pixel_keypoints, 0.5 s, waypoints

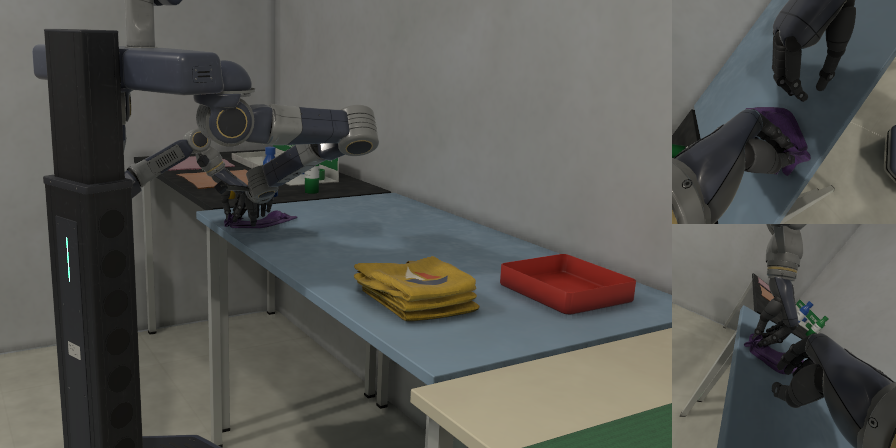R -227 -17 2105, -8 77 63, -12 -64 76, 20, tips 15 29 124, 21 64 125, 4 65 125, -13 65 122, -28 67 109. L -294 -21 2195, -9 97 24, -99 -7 -10, 1, tips 15 -37 126, 22 -53 126, 4 -52 126, -13 -47 122, -28 -49 110. Base. Camera 564, 2 -97 -25

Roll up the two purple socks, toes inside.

R417437500417497498417481501t500500500i500500500m500500500r500500499l500500500 L406424501394483500398485499t501483494i498511496m500505497r500499500l500500500 B500500500
